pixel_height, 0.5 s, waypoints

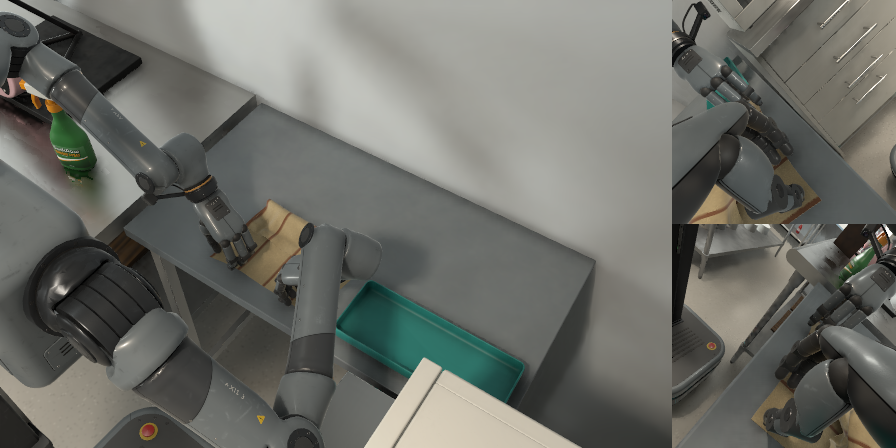R -70 1107 694, 1 100 -1, -89 1 46, 34, tips 17 21 124, 26 72 125, 6 72 125, -15 72 121. L -225 1104 804, 1 100 -1, -72 1 69, 34, tips 17 -21 123, 26 -72 125, 6 -72 125, -15 -72 121. Base. Camera 1131, 0 78 62, 100 0 0

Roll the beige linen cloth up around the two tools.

R301304011500500500499t500500500i500501500m500500500r500500500 L226257014500500500500t500500500i500499499m500500499r500500500 B500500500
